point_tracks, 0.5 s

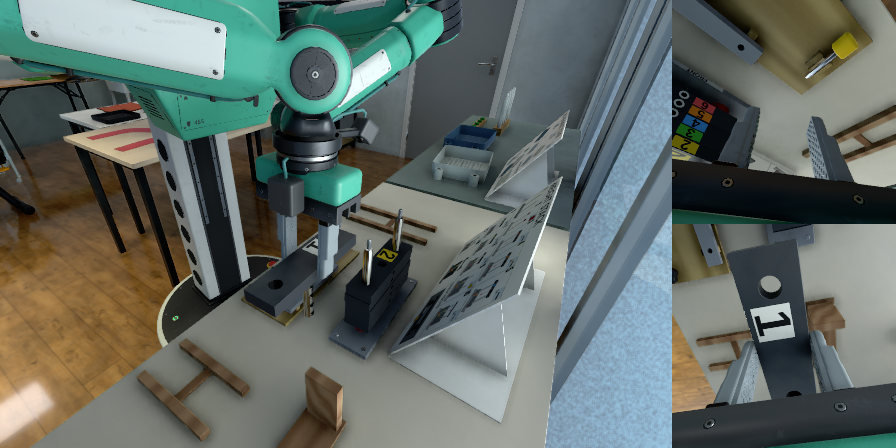R -36 41 401, -5 88 48, 83 30 -47, 45. L -2 -16 682, 35 81 48, 4 -52 85, 43. Base. Camera 462, 1 -85 -53
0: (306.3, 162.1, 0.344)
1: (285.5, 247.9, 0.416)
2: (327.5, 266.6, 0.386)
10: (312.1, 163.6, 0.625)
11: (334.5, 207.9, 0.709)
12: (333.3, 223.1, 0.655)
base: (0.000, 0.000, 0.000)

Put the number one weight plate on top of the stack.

0: (357.8, 123.7, 0.422)
1: (336.4, 202.7, 0.492)
2: (367.0, 212.6, 0.467)
10: (295.3, 165.9, 0.717)
11: (325.4, 208.3, 0.773)
12: (311.0, 220.4, 0.725)
